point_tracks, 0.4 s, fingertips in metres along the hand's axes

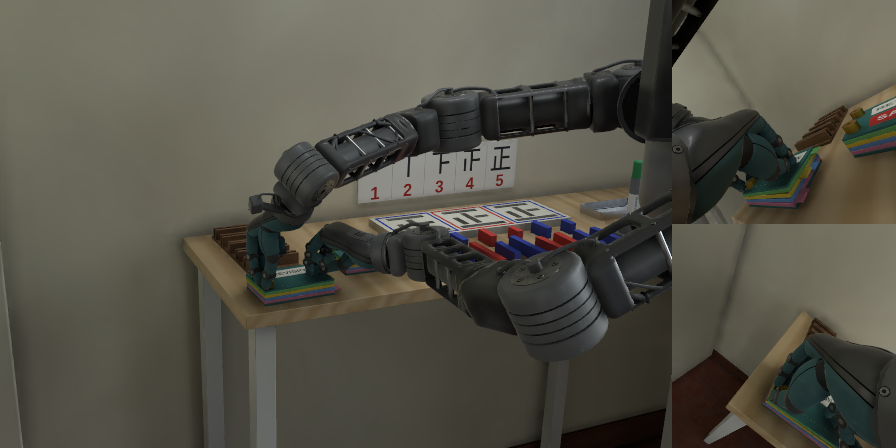R -114 88 1367, -3 96 29, -51 -27 82, 7, tips 20 36 124, 23 55 124, 6 61 125, -10 43 56. L -32 76 1422, -59 59 55, 62 77 -16, 0, tips 15 -48 122, 25 -50 126, 7 -51 126, -10 -41 62. Base. Camera 541, 2 -95 -30
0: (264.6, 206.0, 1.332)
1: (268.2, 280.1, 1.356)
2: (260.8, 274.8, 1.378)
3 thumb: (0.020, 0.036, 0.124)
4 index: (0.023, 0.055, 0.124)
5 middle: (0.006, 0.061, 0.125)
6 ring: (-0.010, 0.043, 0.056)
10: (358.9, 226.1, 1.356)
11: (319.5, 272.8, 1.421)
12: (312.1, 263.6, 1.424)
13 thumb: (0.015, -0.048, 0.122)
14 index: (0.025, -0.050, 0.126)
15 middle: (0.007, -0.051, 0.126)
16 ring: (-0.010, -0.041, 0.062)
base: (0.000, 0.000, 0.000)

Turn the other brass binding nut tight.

0: (266.6, 206.7, 1.332)
1: (273.1, 281.9, 1.352)
2: (260.5, 274.3, 1.383)
3 thumb: (0.018, 0.028, 0.124)
4 index: (0.023, 0.064, 0.124)
5 middle: (0.007, 0.068, 0.125)
6 ring: (-0.010, 0.042, 0.058)
10: (359.0, 229.5, 1.357)
11: (319.9, 276.5, 1.421)
12: (312.4, 267.4, 1.424)
13 thumb: (0.015, -0.049, 0.122)
14 index: (0.022, -0.043, 0.123)
15 middle: (0.006, -0.045, 0.124)
